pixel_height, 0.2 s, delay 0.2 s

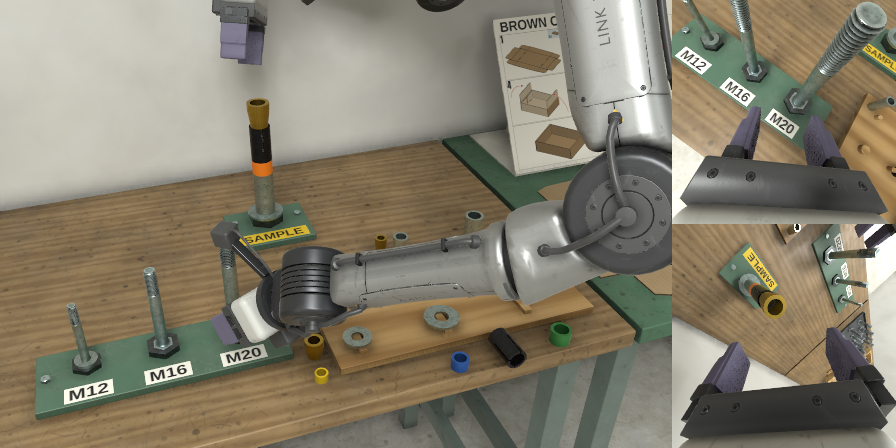R -149 371 1057, -9 91 -41, -11 -41 -90, 94. L -120 579 676, -54 67 51, 69 1 72, 54. Base. Camera 672, 0 55 84, 100 1 0

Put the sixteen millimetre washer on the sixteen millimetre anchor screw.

R241053301 L320305085500500500500
